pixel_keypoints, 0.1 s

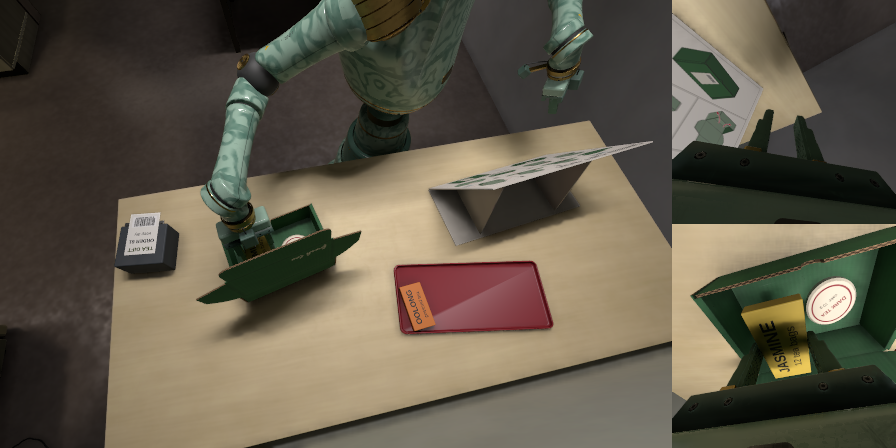R -193 65 779, 10 60 80, 91 -37 17, 60. L 625 -341 898, 44 38 81, 49 -86 14, 30. Base. Camera 853, 2 -38 -92

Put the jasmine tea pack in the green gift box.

R406497514408548513436532511 L723272500719312499714329501 B500500500
